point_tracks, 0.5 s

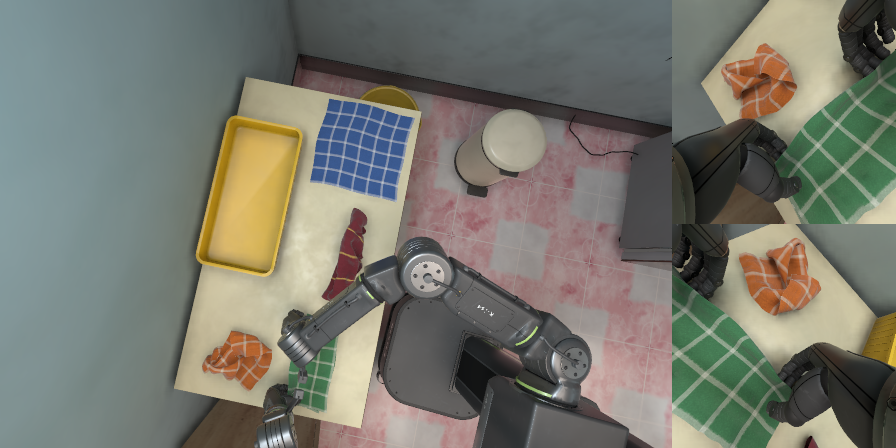R -71 270 947, 49 16 86, -85 -12 51, 26, tips 12 20 104, 17 58 105, 3 59 105, -10 59 102, -23 61 91. L -108 427 935, 48 20 85, 83 20 -52, 26, tips 13 -20 104, 18 -59 106, 4 -58 105, -11 -59 102, -23 -61 91. Base. Camera 995, 0 -8 -100
0: (277.6, 333.6, 0.844)
1: (314.4, 331.4, 0.936)
2: (299.7, 326.6, 0.959)
3: (0.012, 0.020, 0.104)
4: (0.017, 0.058, 0.105)
5: (0.003, 0.059, 0.105)
6: (-0.010, 0.059, 0.102)
7: (-0.023, 0.061, 0.091)
10: (261.1, 402.5, 0.833)
11: (299.2, 396.6, 0.923)
12: (285.2, 388.6, 0.947)
13: (0.013, -0.020, 0.104)
14: (0.018, -0.059, 0.106)
15: (0.004, -0.058, 0.105)
16: (-0.011, -0.059, 0.102)
17: (-0.023, -0.061, 0.091)
base: (0.000, 0.000, 0.000)

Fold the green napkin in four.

0: (268.9, 331.7, 0.840)
1: (306.7, 329.6, 0.931)
2: (292.1, 324.9, 0.955)
3: (0.013, 0.020, 0.104)
4: (0.017, 0.059, 0.105)
6: (-0.010, 0.059, 0.103)
10: (252.0, 400.9, 0.829)
11: (291.4, 395.2, 0.919)
12: (277.4, 387.1, 0.943)
13: (0.013, -0.019, 0.105)
